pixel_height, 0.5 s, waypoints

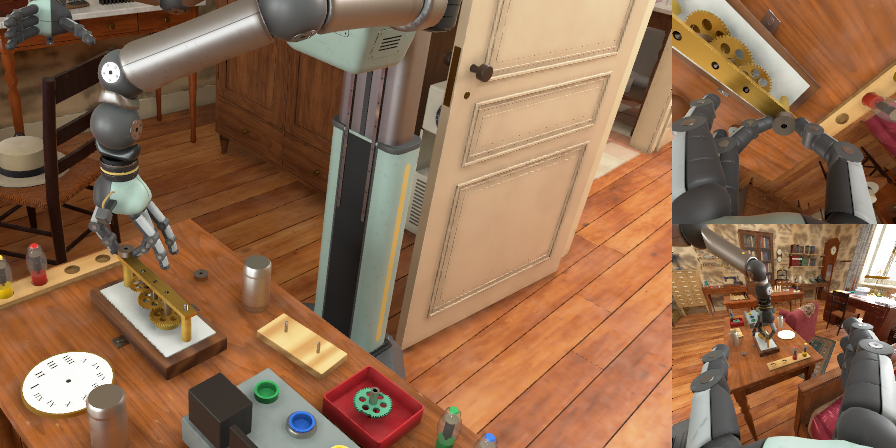R -535 435 1333, 35 7 -93, -93 -8 -35, 126, tips 0 -75 145, 23 74 147, 0 74 147, -23 74 147. L -300 676 960, 0 100 1, -99 0 13, 21, tips 0 20 144, 23 -78 145, 0 -19 146, -23 -77 145. Base. Camera 791, 5 52 85, 99 -10 0

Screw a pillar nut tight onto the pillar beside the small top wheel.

R049035358500500500500 L125246117500626501485t500484494i500499500m500524490r500500500 B500500500
